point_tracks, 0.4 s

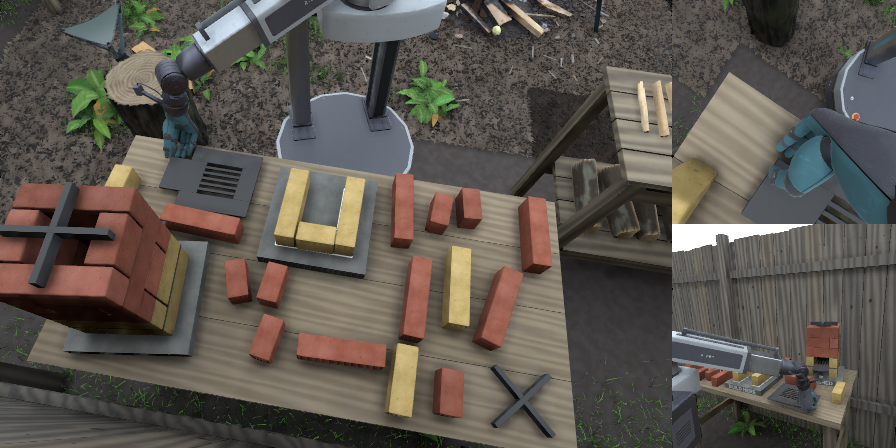R -474 -205 1148, -28 93 22, 7 -21 98, 23, tips 15 28 122, 21 66 123, 4 66 123, -12 66 120, -27 68 108. Base. Camera 990, 4 -44 -90
0: (178.6, 110.2, 1.122)
1: (166.8, 152.0, 1.127)
2: (173.8, 151.5, 1.169)
3: (0.015, 0.028, 0.122)
4: (0.021, 0.066, 0.123)
5: (0.004, 0.066, 0.123)
6: (-0.012, 0.066, 0.120)
7: (-0.027, 0.068, 0.108)
base: (0.000, 0.000, 0.000)

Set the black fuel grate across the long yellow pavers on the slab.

0: (178.7, 111.2, 1.125)
1: (167.0, 152.9, 1.130)
2: (173.9, 152.4, 1.172)
3: (0.015, 0.029, 0.122)
7: (-0.028, 0.068, 0.108)
